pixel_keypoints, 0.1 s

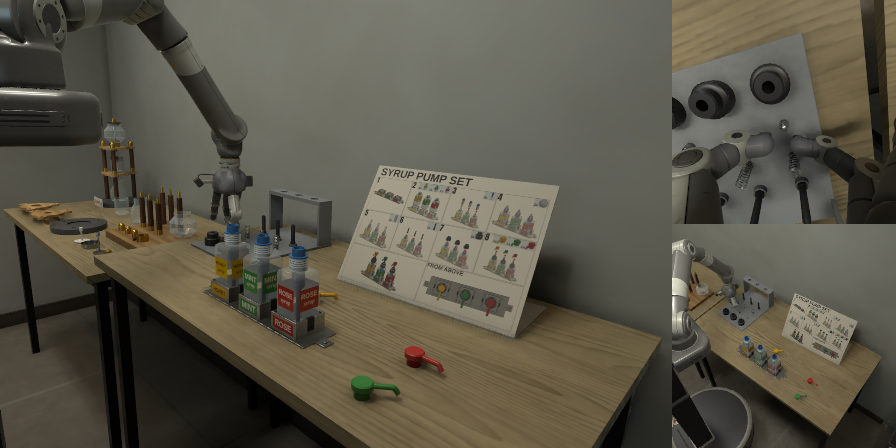R -311 9 1336, -3 98 22, -42 -21 88, 16, tips 0 -23 157, 30 122 159, 0 17 158, -30 122 160. Base. Camera 381, 3 -97 -23

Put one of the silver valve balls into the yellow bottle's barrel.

R394446502397508500394503506t500499501i500503497m500505502r500503497 B500500500
